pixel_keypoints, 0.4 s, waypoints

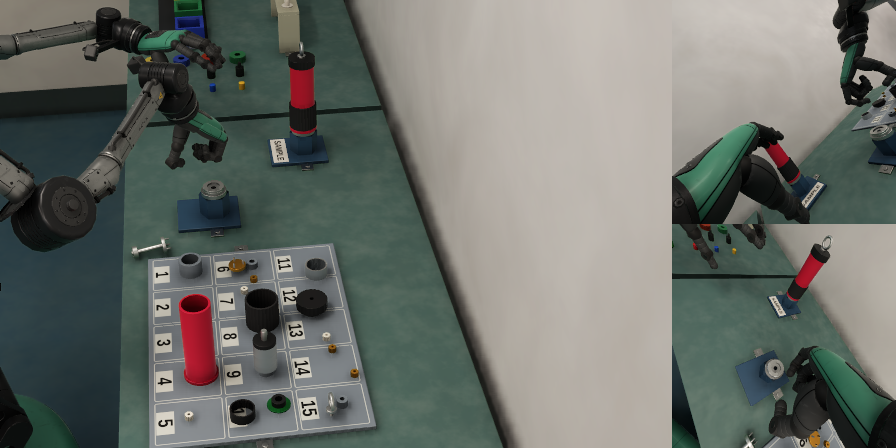R -257 -102 1988, -22 84 50, 73 -19 66, 22, tips 16 22 106, 16 75 107, 7 43 73, -10 40 65, -21 39 59. L -274 -281 2193, 64 76 14, -63 41 67, 96, tips 15 12 123, 21 -106 124, 4 -106 125, -12 -107 122, -28 -104 102. Base. Camera 1184, 0 -82 -58

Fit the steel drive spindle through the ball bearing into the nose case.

R366354499337446492350436499t500496501i500500501m500500501r499500500l500500501 L320214500 B500500500
